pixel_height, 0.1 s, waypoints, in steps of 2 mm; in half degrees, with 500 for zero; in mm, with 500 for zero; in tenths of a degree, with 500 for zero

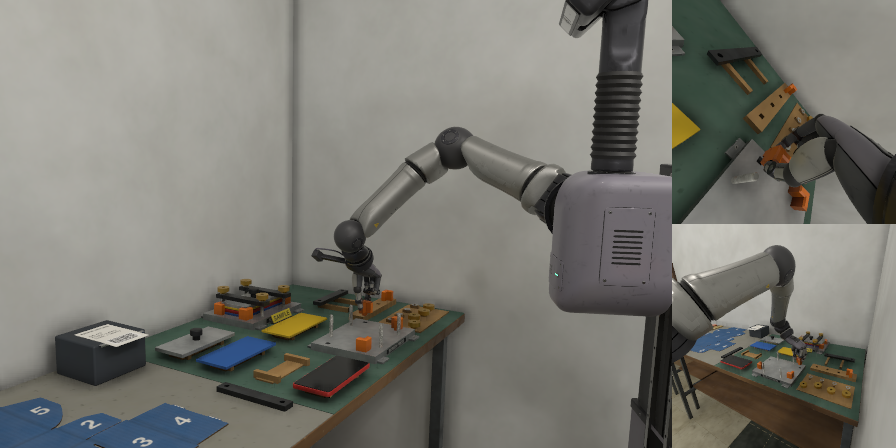R 73 395 1385, 0 100 1, 51 -1 86, 11, tips 13 22 104, 13 53 106, 6 38 53, -8 36 47. Base. Camera 1307, 0 15 99, 100 -2 0

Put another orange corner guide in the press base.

R363305454499499500489t501516495i503483494m500500500r500499501 B500500500
